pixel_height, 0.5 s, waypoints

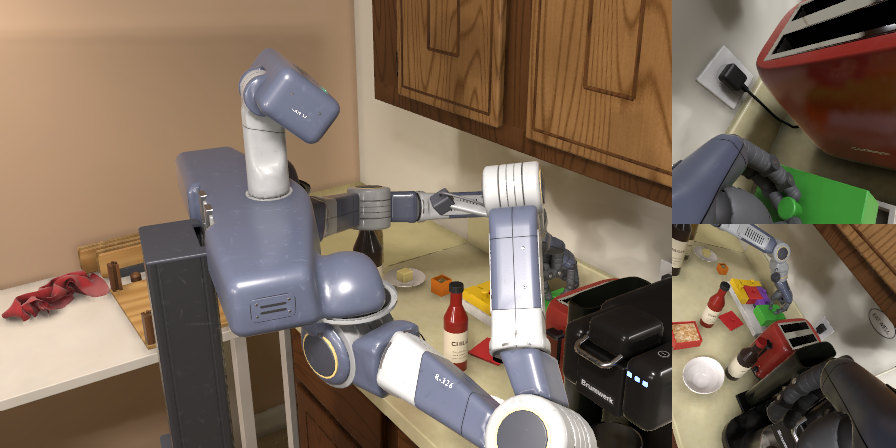R 237 555 1010, 0 100 0, 45 0 89, 22, tips 15 29 124, 24 65 125, 6 66 125, -10 40 66, -21 39 59. L 443 850 1547, 0 100 -3, -98 1 22, 10, tips 14 -34 124, 24 -59 125, 6 -59 125, -10 -43 56, -22 -42 51. Base. Camera 971, -2 39 92, 100 5 0

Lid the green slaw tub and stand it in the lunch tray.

R518297416500500500501t500500500i500499500r500500500l500500500 L554304100500498500490t501489497i499506498m500504499r500500500l500500500 B500500500
